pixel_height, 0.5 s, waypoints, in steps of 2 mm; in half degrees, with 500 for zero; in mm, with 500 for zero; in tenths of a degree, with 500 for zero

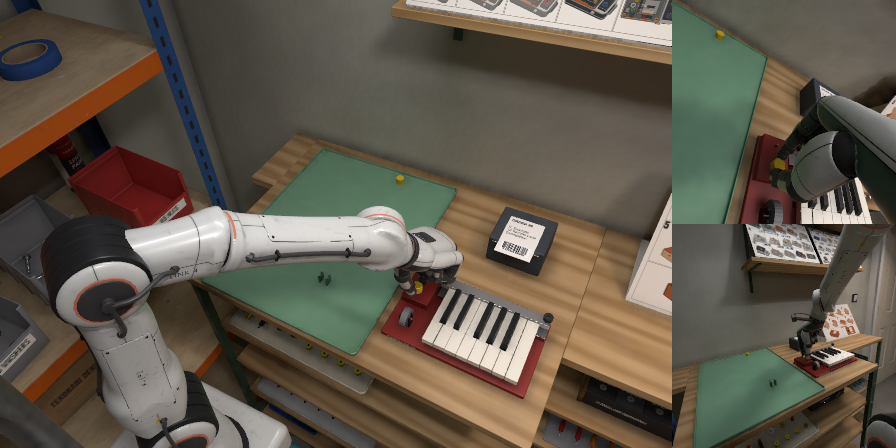R 98 856 648, -1 100 -1, 73 1 68, 5, tips 22 47 176, 22 83 178, 10 64 90, -14 61 80, -31 59 72. Base. Camera 1801, -6 71 70, 100 9 0

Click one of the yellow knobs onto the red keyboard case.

R418284469500500500495t503520494i503480493m500499500r500500500l501499500 B500500500
